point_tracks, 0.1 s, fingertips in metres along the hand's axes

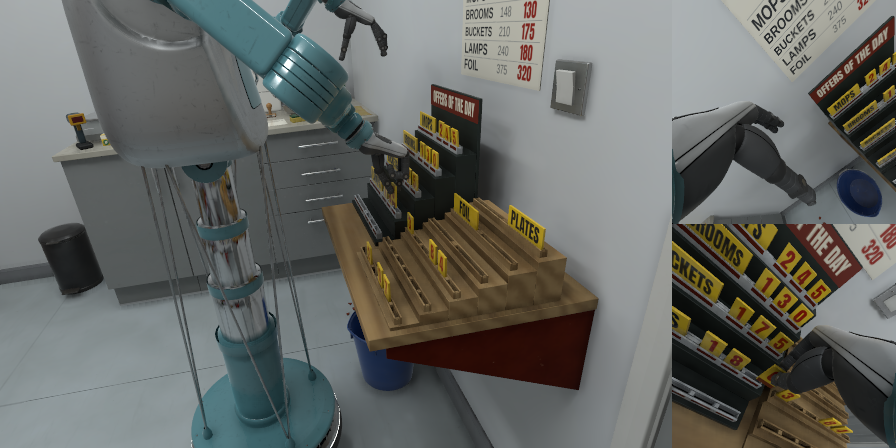R 131 -82 966, 17 89 42, 98 -18 -2, 0, tips 15 39 125, 16 54 126, 6 44 67. L 74 -467 1176, 9 90 42, -98 15 -11, 96, tips 15 12 123, 21 -106 124, 4 -106 125. Base. Camera 479, -9 -90 -42
0: (386.5, 134.7, 0.915)
1: (388.7, 187.5, 0.966)
2: (397.4, 185.9, 0.966)
3 thumb: (0.015, 0.039, 0.125)
4 index: (0.016, 0.054, 0.126)
5 middle: (0.006, 0.044, 0.067)
10: (359.1, 4.0, 1.126)
11: (341.3, 55.1, 1.170)
12: (382.5, 50.7, 1.183)
13 thumb: (0.015, 0.012, 0.123)
14 index: (0.021, -0.106, 0.124)
15 middle: (0.004, -0.106, 0.125)
base: (0.000, 0.000, 0.000)

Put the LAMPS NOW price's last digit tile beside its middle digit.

0: (388.2, 134.2, 0.931)
1: (390.3, 186.1, 0.981)
2: (398.9, 184.5, 0.981)
3 thumb: (0.015, 0.047, 0.123)
4 index: (0.017, 0.047, 0.124)
5 middle: (0.006, 0.044, 0.066)
10: (359.0, 4.0, 1.125)
11: (341.2, 55.1, 1.170)
12: (382.4, 50.6, 1.182)
